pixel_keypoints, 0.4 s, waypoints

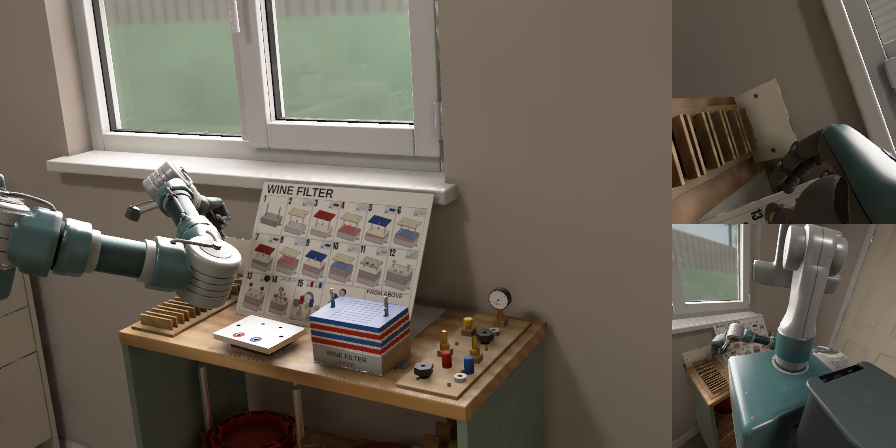R -255 46 1886, 47 82 34, 0 -39 92, 15, tips 15 32 124, 23 62 125, 6 62 125, -10 40 66, -22 39 60. Base. Camera 701, -7 -96 -27

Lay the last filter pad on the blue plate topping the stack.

R380442552387516563394504559t500499500i500500500m500500499r500500500l500500500
